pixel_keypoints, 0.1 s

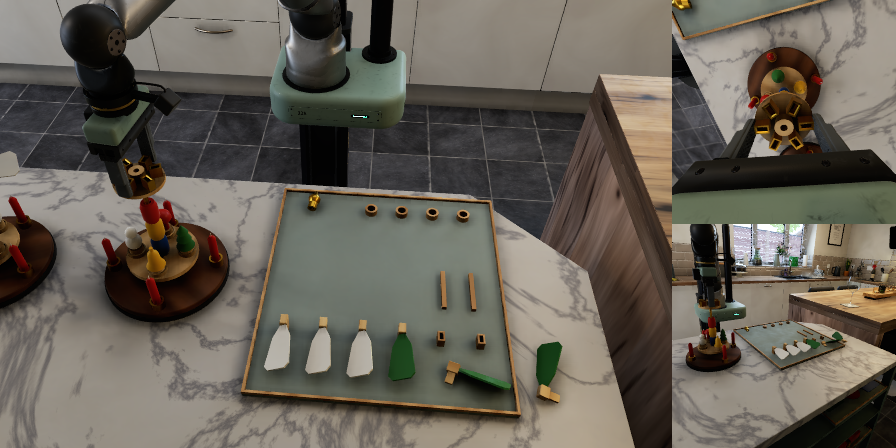R -304 -81 904, 0 69 72, -21 70 -68, 74. Base. Camera 1699, 0 -70 -72

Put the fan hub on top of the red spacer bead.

R282325503314397499290449506 B500500500
